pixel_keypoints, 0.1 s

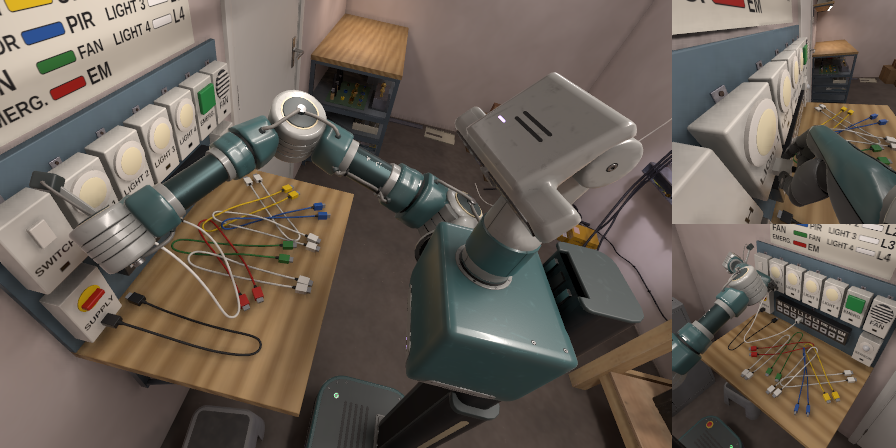R -422 8 589, -76 34 55, 23 -65 73, 1, tips 9 43 120, 14 74 126, 7 45 63, -10 43 56, -22 42 51. Base. Camera 738, 15 -69 -71

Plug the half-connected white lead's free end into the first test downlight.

R304465513273506512280498505t509524488i509452480m500500500r500499501l500500500 B500500502
